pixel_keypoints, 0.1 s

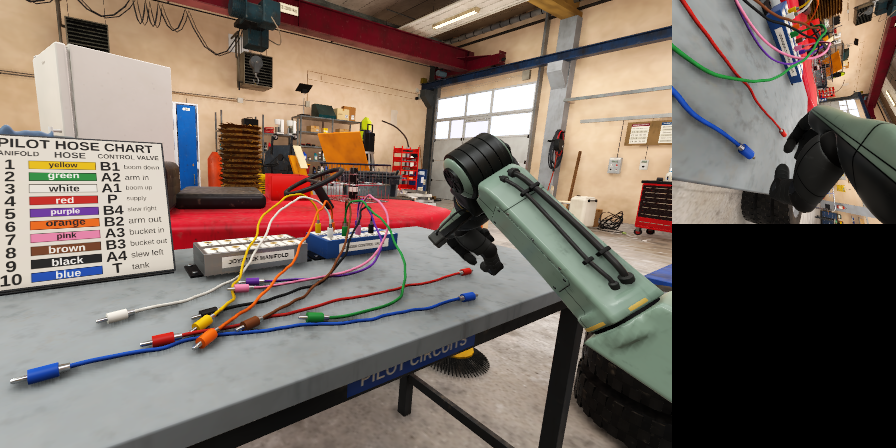R 280 81 642, 57 76 31, -22 -22 95, 11, tips 22 35 128, 23 78 131, 7 53 90, -13 49 80. Camera 1100, 4 -98 -18

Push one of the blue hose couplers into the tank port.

R608508495648579495634569503t500500500i500501500m500500500r500500499
